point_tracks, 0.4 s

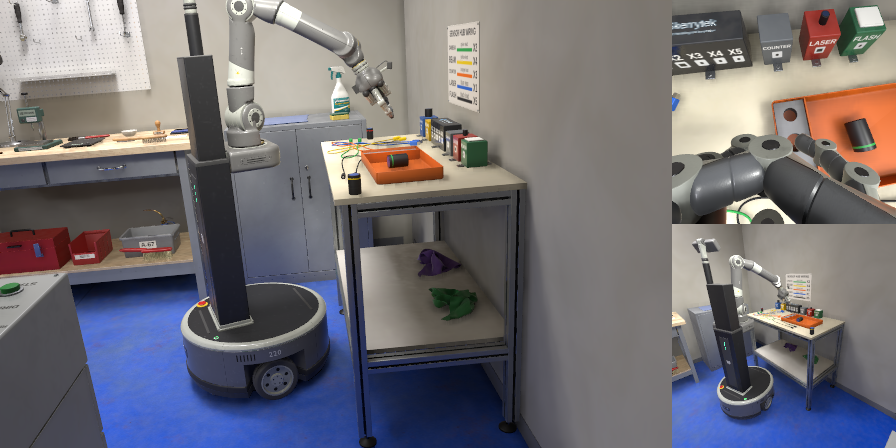R 195 -408 2056, 57 81 17, -13 29 -95, 16, tips 0 -17 167, 30 -51 59, 0 23 178, -30 -52 58. Base. Camera 1274, -8 -95 -30
0: (370.3, 83.1, 2.036)
1: (388.9, 110.4, 2.074)
2: (388.4, 111.5, 2.039)
3: (0.000, -0.017, 0.167)
4: (0.030, -0.051, 0.059)
5: (0.000, 0.023, 0.178)
6: (-0.030, -0.052, 0.058)
base: (0.000, 0.000, 0.000)

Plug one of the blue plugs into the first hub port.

0: (374.0, 87.9, 2.146)
1: (392.8, 113.8, 2.165)
2: (391.0, 114.1, 2.132)
4: (0.030, -0.049, 0.055)
5: (0.000, 0.022, 0.178)
6: (-0.030, -0.050, 0.053)
base: (0.000, 0.000, -0.001)
